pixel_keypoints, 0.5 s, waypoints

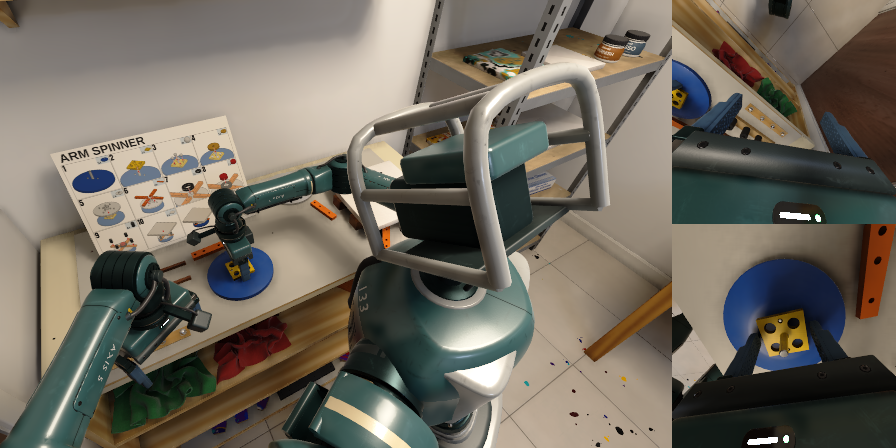R -251 109 903, -5 71 70, -55 -61 57, 69. L -278 212 592, -5 70 71, -45 62 -64, 110. Base. Camera 771, 5 -70 -71

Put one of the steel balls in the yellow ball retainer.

R406489488420559486405522492 L314629500
